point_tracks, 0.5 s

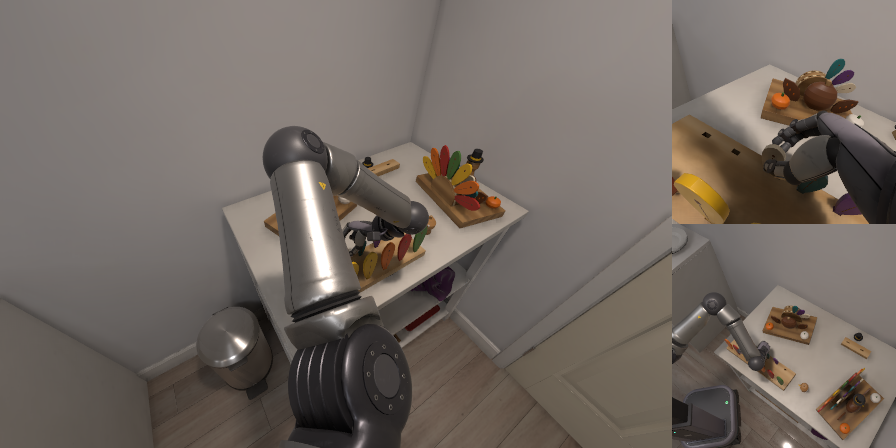R 25 69 680, -42 80 42, -53 -60 60, 18, tips 12 24 105, 20 55 105, 6 55 105, -9 34 55. Base. Head -78 45. Camera 1455, 0 -71 -71
0: (366.6, 211.7, 0.629)
1: (348.7, 254.5, 0.668)
2: (340.6, 244.8, 0.691)
3: (0.012, 0.024, 0.105)
4: (0.020, 0.055, 0.105)
5: (0.006, 0.055, 0.105)
6: (-0.009, 0.034, 0.055)
base: (0.000, 0.000, 0.000)
head: (-1.357, 0.785)

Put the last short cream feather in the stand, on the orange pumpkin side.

0: (366.3, 211.7, 0.628)
1: (346.9, 252.5, 0.672)
2: (342.0, 246.7, 0.686)
3: (0.013, 0.033, 0.105)
4: (0.020, 0.047, 0.105)
5: (0.005, 0.047, 0.105)
